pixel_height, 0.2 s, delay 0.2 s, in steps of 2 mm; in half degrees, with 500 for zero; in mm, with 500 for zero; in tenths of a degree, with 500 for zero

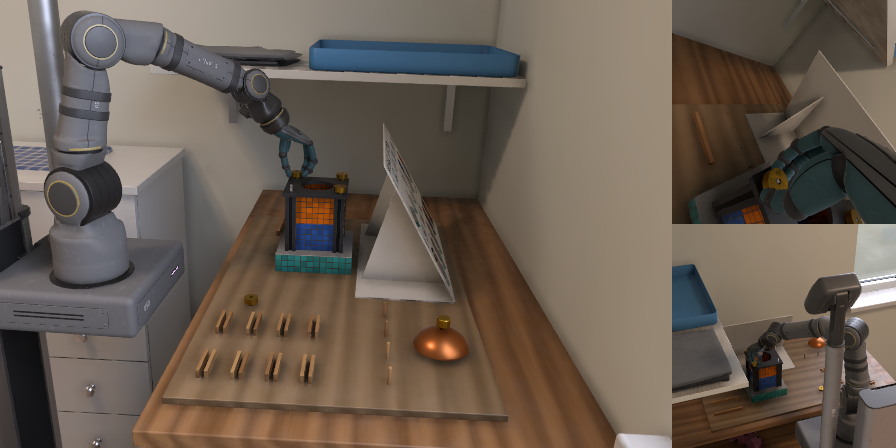R -76 349 1297, 0 100 0, 92 0 39, 18, tips 15 24 104, 20 55 105, 5 55 105. Base. Camera 1344, 1 34 94, 100 -3 0

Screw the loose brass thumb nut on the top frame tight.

R295171498500537500483t502521493i499491497m500489496 B500500500
